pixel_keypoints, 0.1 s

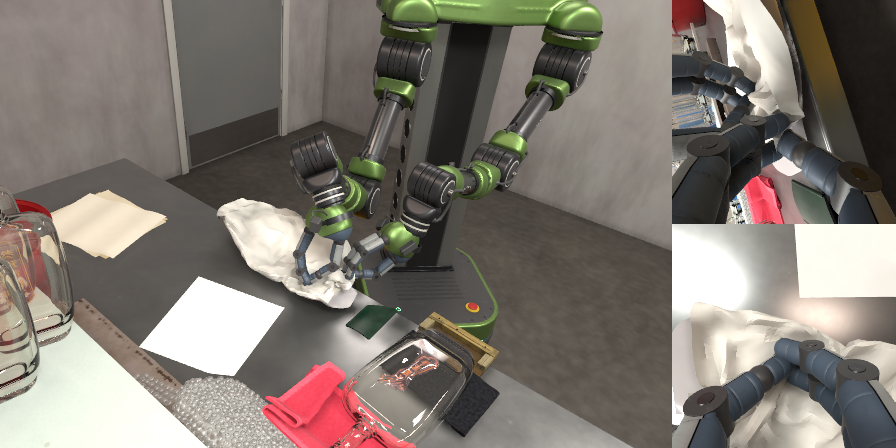R -50 103 944, -33 93 16, -92 -36 19, 0, tips 0 -2 144, 12 2 146, -12 7 147. L 32 98 970, -83 55 -10, 43 74 51, 0, tips 0 1 144, 12 -5 147, -12 -6 148. Camera 1403, 7 -83 -55

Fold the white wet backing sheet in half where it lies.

R498490511483578508472571510t500515492i500487493m500486493 L567525511519572501516561502t500485492i500515493m500516493
